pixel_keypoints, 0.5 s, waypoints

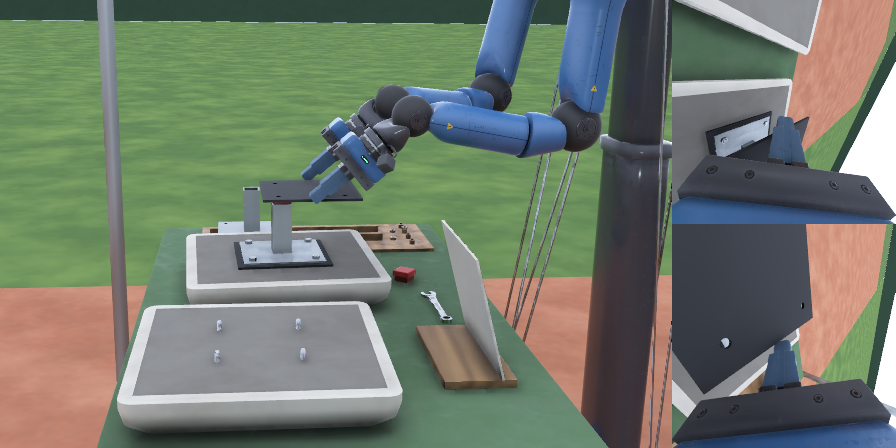R -56 -101 1864, -77 63 10, -63 -73 -26, 0. L -34 -52 1662, -77 64 6, -63 -74 -25, 0. Base. Camera 587, 1 -97 -25

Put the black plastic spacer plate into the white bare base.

R518369498476432497467418496 L530393501476450502484462502 B534629497
